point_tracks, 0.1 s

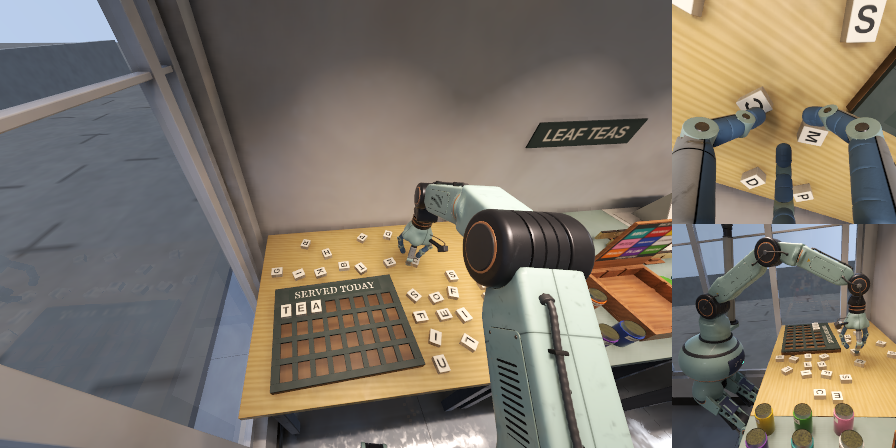R 260 111 787, -1 75 67, -99 6 -8, 43, tips 0 -29 146, 26 15 146, -26 14 147. Base. Camera 671, 0 -75 -66
0: (417.8, 229.7, 0.707)
1: (417.7, 253.8, 0.789)
2: (400.5, 255.2, 0.784)
3: (0.000, -0.029, 0.146)
4: (0.026, 0.015, 0.146)
5: (-0.026, 0.014, 0.147)
base: (0.000, 0.000, 0.000)

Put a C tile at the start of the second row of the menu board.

0: (423.7, 229.2, 0.726)
1: (423.4, 253.1, 0.807)
2: (406.3, 253.8, 0.805)
4: (0.025, 0.014, 0.146)
5: (-0.025, 0.014, 0.147)
